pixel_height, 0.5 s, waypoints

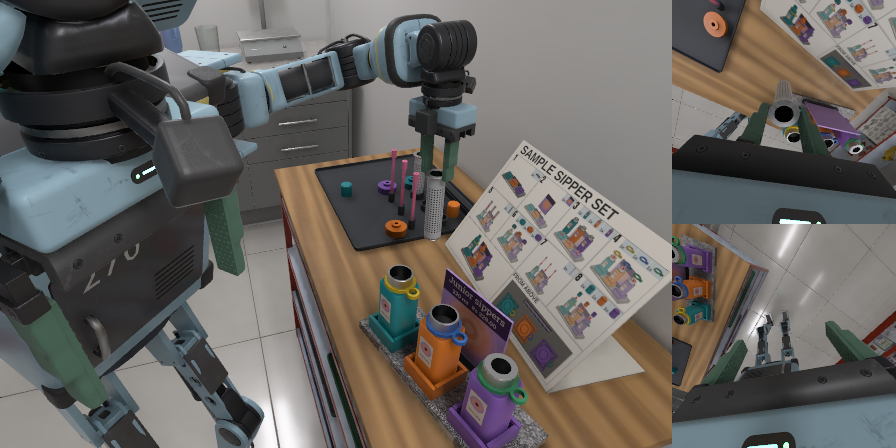R -113 200 193, 0 100 0, -48 0 -88, 110. L 174 364 686, 3 100 -7, 56 -8 -83, 42. Base. Camera 658, -1 57 82, 100 2 0

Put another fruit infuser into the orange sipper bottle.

R167310458 L449213332506507503490 B500500500
